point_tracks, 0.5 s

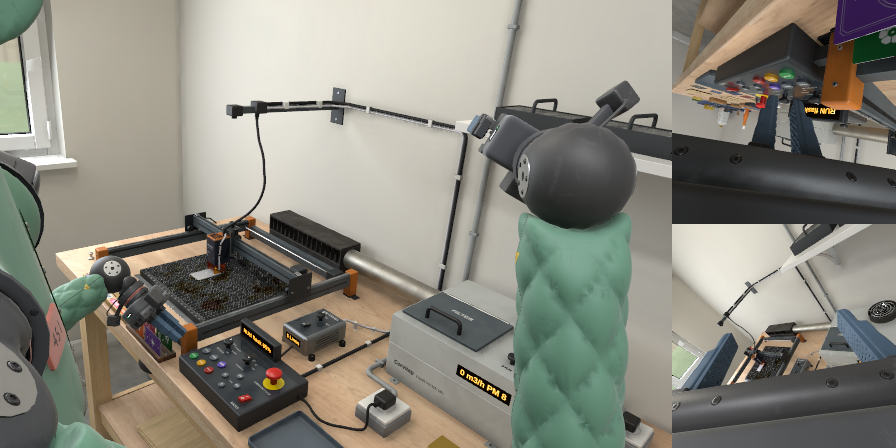R 223 -89 625, 12 -24 96, 86 50 2, 110. L -372 258 1205, 73 68 8, 21 -33 92, 15. Base. Camera 790, 8 -93 -35
0: (544.3, 162.1, 0.509)
1: (471.6, 122.8, 0.624)
2: (563.0, 176.6, 0.626)
10: (138.1, 298.8, 1.196)
11: (180.6, 328.8, 1.222)
12: (173.2, 336.7, 1.189)
base: (0.000, 0.000, 0.000)

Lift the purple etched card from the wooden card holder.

0: (543.8, 162.2, 0.510)
1: (471.4, 122.9, 0.625)
2: (562.7, 176.6, 0.627)
10: (123.7, 275.8, 1.261)
11: (156.0, 312.6, 1.256)
12: (144.0, 318.3, 1.228)
